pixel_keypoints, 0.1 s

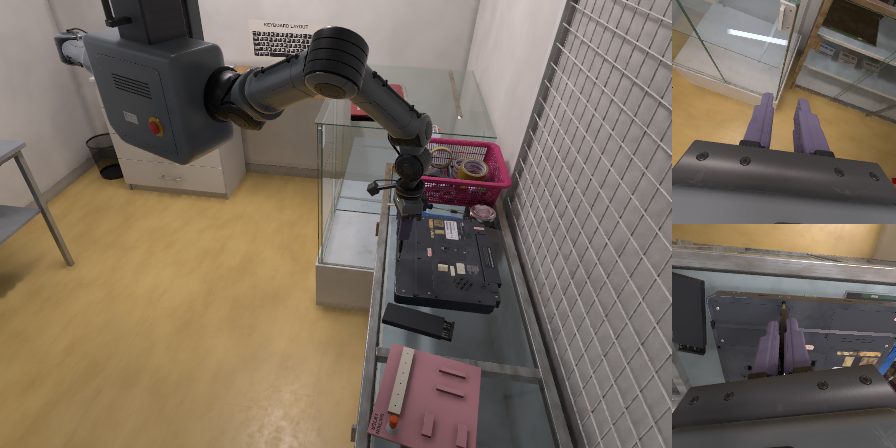R 174 24 1096, -2 79 61, -11 -61 79, 9. L -395 -495 1623, 73 52 44, 4 60 -80, 26. Base. Camera 1758, 2 -80 -60

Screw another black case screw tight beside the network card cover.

R571455500568515504562509496 L370276500 B500500500
